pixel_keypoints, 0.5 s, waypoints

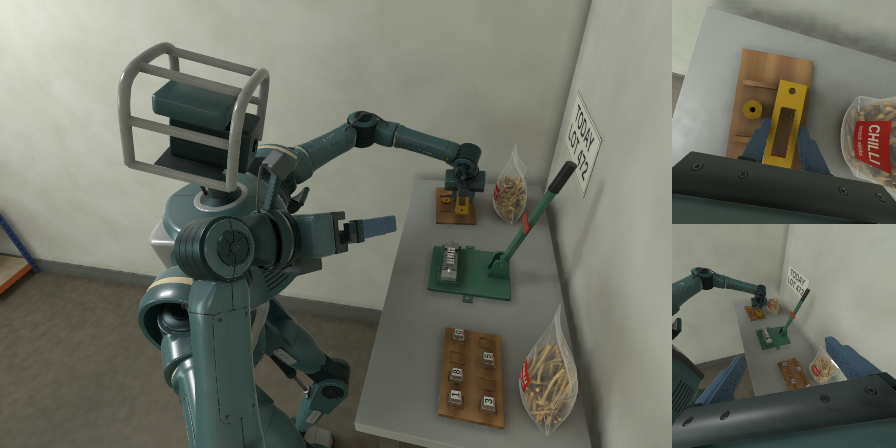R 21 3 558, 67 -10 73, 73 -4 -68, 110. L 396 -81 1283, 20 47 86, 96 8 -27, 37. Base. Camera 1671, -10 -79 -60

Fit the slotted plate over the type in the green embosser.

R447518500 L616415458630457447616449458
